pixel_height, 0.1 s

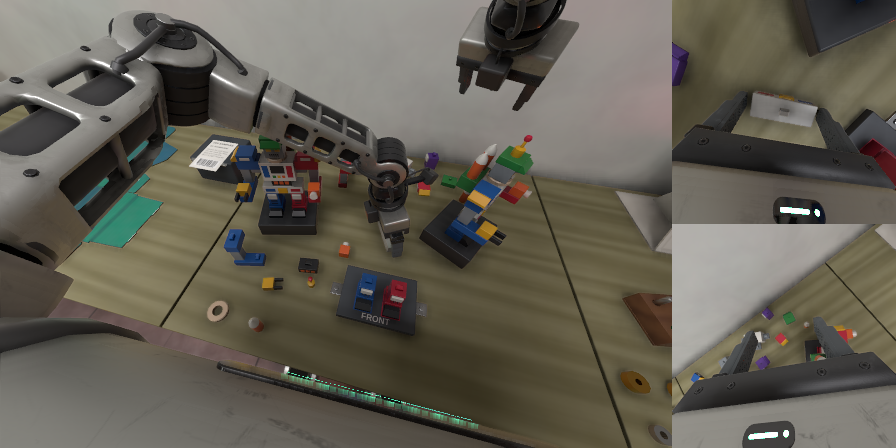R 260 181 404, 39 79 48, 77 0 -63, 79. L 123 439 296, 21 98 4, 15 1 -99, 97. Base. Head 12 54. Camera 457, 0 81 59, 100 0 0

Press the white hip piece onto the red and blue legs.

R491092275 L389231018500500500460 B500500500
